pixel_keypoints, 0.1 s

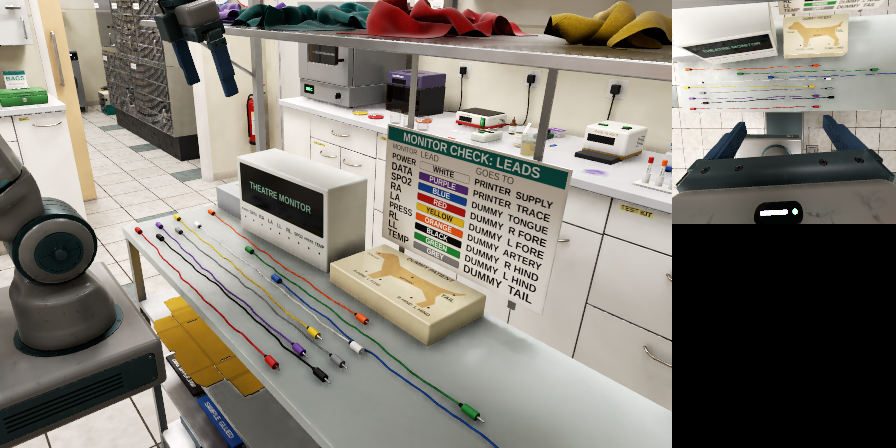R -200 -226 790, 18 80 58, 67 34 -66, 110. Base. Camera 1437, 1 -92 -40

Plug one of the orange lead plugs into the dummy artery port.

R338168459350282465392298460 B500500500
